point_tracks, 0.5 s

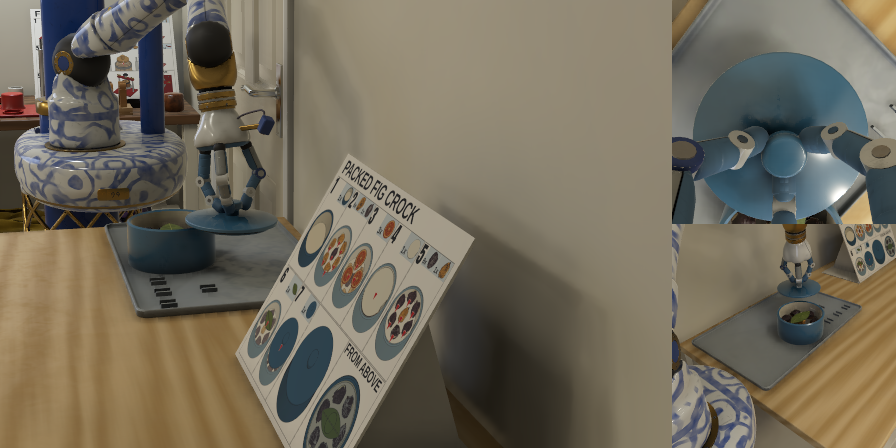R -165 -31 1765, 13 99 7, -89 15 -43, 25, tips 0 -21 145, 18 11 145, -17 10 145. Base. Camera 1341, 1 -97 -25
0: (219.9, 127.3, 1.756)
1: (243.7, 201.0, 1.775)
2: (217.1, 205.1, 1.755)
3: (0.000, -0.021, 0.145)
4: (0.018, 0.011, 0.145)
5: (-0.017, 0.010, 0.145)
base: (0.000, 0.000, 0.000)

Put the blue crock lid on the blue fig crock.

0: (197.3, 123.8, 1.781)
1: (216.2, 197.3, 1.797)
2: (198.3, 199.9, 1.783)
3: (0.000, -0.006, 0.138)
4: (0.002, -0.001, 0.135)
5: (-0.001, 0.001, 0.136)
